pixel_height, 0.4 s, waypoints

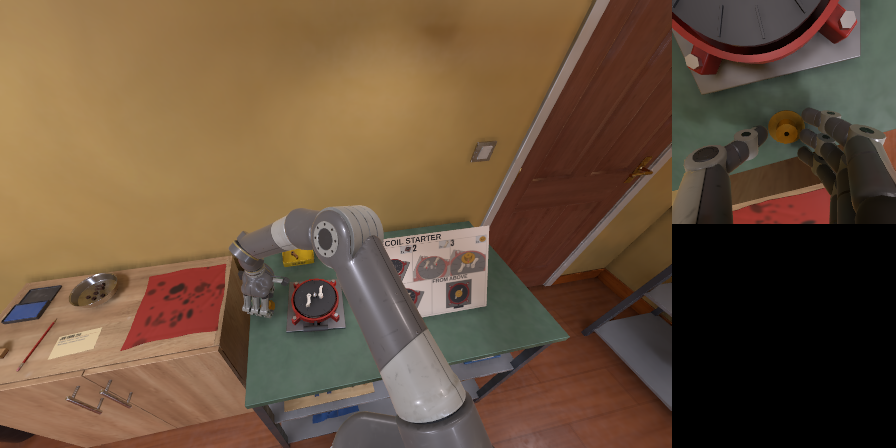R -249 819 506, 0 100 0, -20 0 -98, 42, tips 0 -34 176, 30 31 178, 0 32 178, -30 32 178. Base. Camera 851, 0 66 75, 100 0 0

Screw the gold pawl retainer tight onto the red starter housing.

R265301027500500500499t500502500i500500500m500498500r500498500 B500500500
